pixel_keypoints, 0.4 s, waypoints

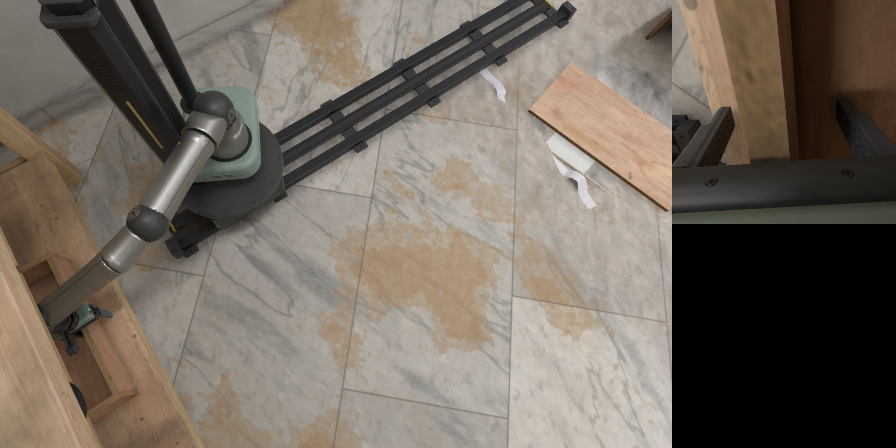R -740 306 1248, 3 29 96, -82 55 -14, 88. Base. Camera 1586, 3 -32 -95

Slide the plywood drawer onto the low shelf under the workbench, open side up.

R232642496274632496242663495
